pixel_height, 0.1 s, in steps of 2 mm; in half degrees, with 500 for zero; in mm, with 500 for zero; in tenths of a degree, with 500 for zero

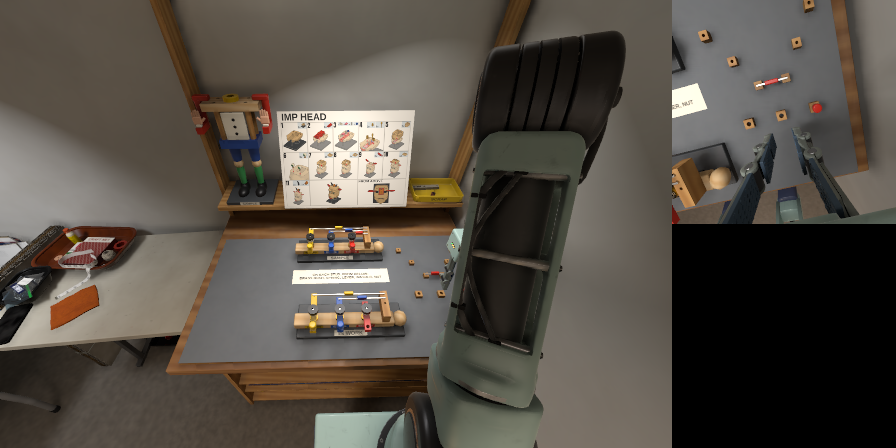R 329 615 419, -1 100 -1, 100 1 3, 29. Base. Camera 1588, 0 68 73, 100 0 0

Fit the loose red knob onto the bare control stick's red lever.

R463280478501500499500 B500500500
